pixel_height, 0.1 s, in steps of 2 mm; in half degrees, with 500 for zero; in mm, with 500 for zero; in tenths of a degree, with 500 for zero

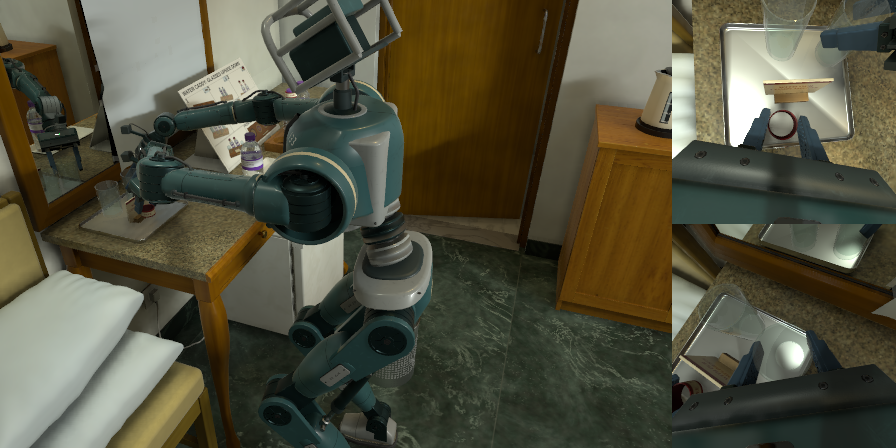R -615 751 1461, -59 78 -20, -32 -1 95, 60. L -528 755 1323, -40 87 30, 59 -1 80, 39. Base. Camera 1580, 0 53 85, 100 0 0

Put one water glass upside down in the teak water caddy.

R128177420500500500492 L145204413500500500496 B500500500
